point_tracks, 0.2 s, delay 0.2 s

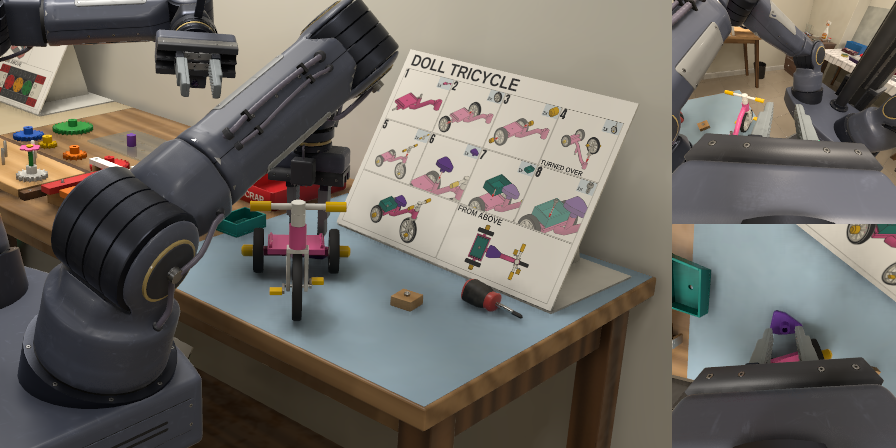R -41 3 1589, -3 94 35, 97 11 -21, 32. L -180 -182 1436, 17 58 -79, -97 -3 -23, 30. Base. Camera 618, 3 -93 -36
0: (308.7, 146.8, 1.547)
1: (290.3, 223.3, 1.595)
2: (324.1, 227.0, 1.584)
10: (194.1, 45.2, 1.531)
11: (180.8, 85.0, 1.430)
12: (218.5, 87.1, 1.442)
base: (0.000, 0.000, 0.000)

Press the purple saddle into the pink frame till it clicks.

0: (309.9, 148.3, 1.547)
1: (291.4, 224.7, 1.595)
2: (325.3, 228.5, 1.584)
10: (194.2, 45.2, 1.532)
11: (180.9, 85.0, 1.431)
12: (218.6, 87.2, 1.442)
